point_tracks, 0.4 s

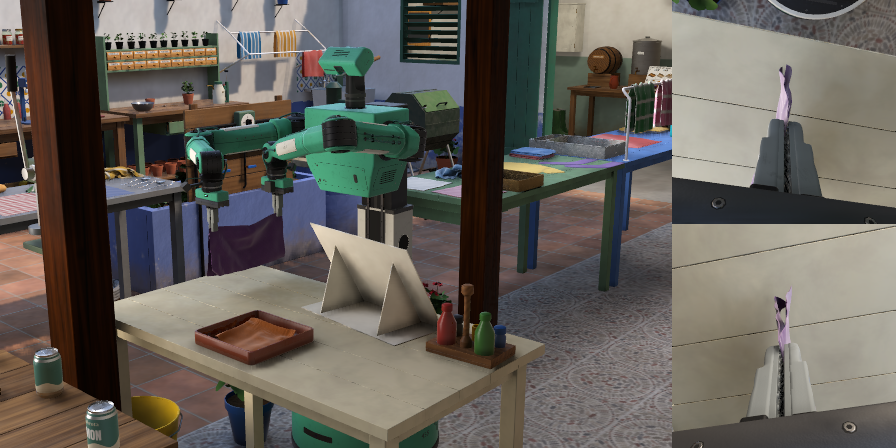R -389 10 2743, 1 97 25, -74 -16 66, 2. L -197 -40 2943, 2 97 24, 74 15 -66, 2. Base. Camera 887, -1 -97 -24
0: (210.8, 189.2, 2.714)
1: (214.6, 226.9, 2.736)
2: (210.1, 225.7, 2.750)
10: (275.9, 176.7, 2.914)
11: (279.3, 211.8, 2.936)
12: (274.8, 210.9, 2.950)
base: (0.000, 0.000, 0.000)

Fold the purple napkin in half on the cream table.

0: (209.0, 190.0, 2.719)
1: (213.2, 227.7, 2.741)
2: (208.0, 226.3, 2.757)
10: (274.4, 177.6, 2.920)
11: (277.5, 212.7, 2.943)
12: (273.5, 211.8, 2.956)
